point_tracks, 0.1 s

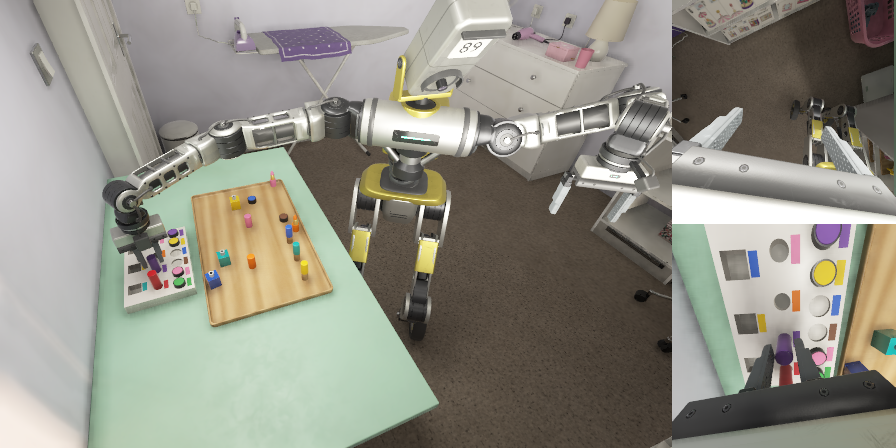R -480 94 938, -2 74 67, 84 -35 42, 29. L 536 -28 777, -3 74 67, -98 -15 13, 110. Base. Camera 781, 3 -74 -67
0: (135.2, 225.0, 0.858)
1: (141.1, 262.8, 0.928)
2: (160.9, 255.4, 0.949)
10: (613.1, 162.8, 0.697)
11: (551.0, 205.9, 0.785)
12: (615.2, 214.7, 0.769)
base: (0.000, 0.000, 0.000)

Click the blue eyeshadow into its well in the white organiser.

0: (133.6, 221.6, 0.851)
1: (138.4, 260.4, 0.919)
2: (160.9, 252.1, 0.943)
10: (613.0, 162.9, 0.697)
11: (551.0, 206.0, 0.785)
12: (615.2, 214.7, 0.769)
